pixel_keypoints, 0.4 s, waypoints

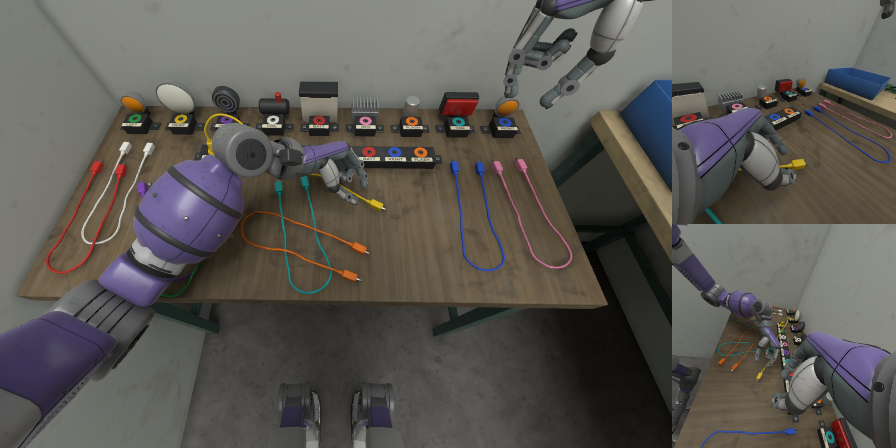R 232 -158 329, -11 66 74, -91 -37 20, 14, tips 15 26 124, 15 67 125, 6 44 74, -10 41 66. L 42 -63 524, 59 63 51, -48 78 -41, 14, tips 15 -26 124, 15 -67 125, 6 -43 74, -10 -40 66. Base. Head 0 62. Camera 482, 0 -47 -88

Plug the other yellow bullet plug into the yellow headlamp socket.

R781114500t500499500i500500500m500500500r500500500 L496390546528470541536448544t500499500i500501500m500500500r500500500 B500500500
